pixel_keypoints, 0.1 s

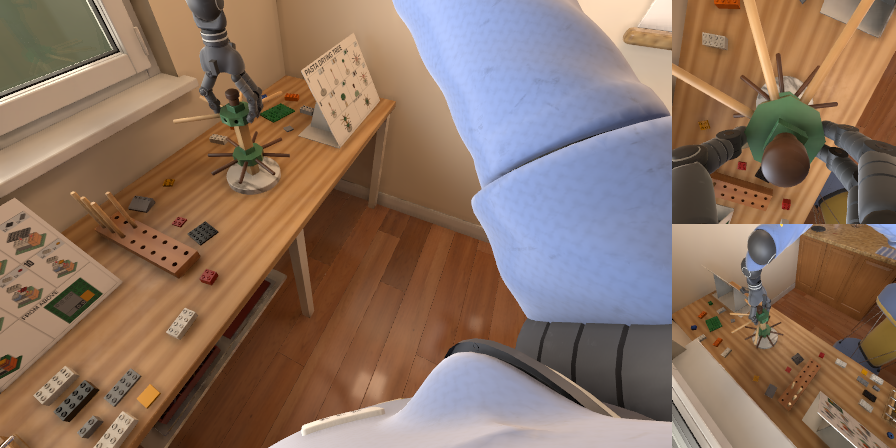R -290 -325 850, 0 64 77, 98 15 -12, 84, tips 0 -55 177, 15 54 178, -15 48 178. Base. Camera 688, 0 -65 -76

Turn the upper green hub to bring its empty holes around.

R388266500384331491415331506t500522498i500477498m500486498 B500500500
